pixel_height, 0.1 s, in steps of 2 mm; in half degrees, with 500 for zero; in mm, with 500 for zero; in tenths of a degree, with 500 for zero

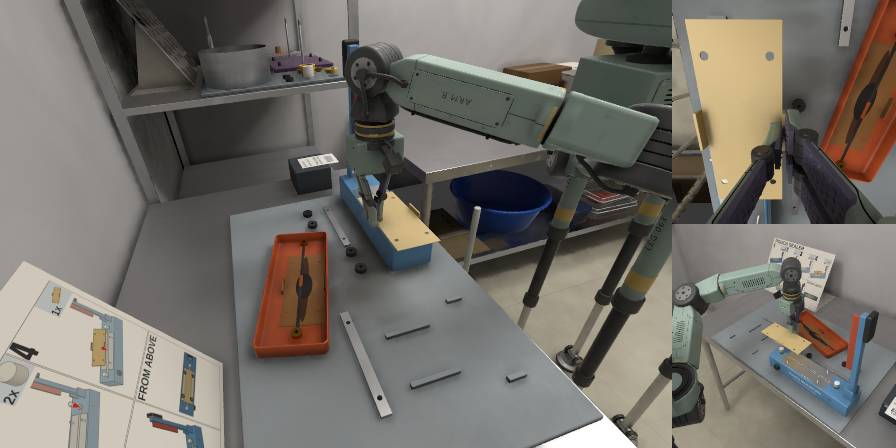R 51 331 533, 0 100 -1, -96 -1 -29, 2. Base. Camera 1281, -3 55 84, 100 6 0

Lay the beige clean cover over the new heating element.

R368197473501500500498
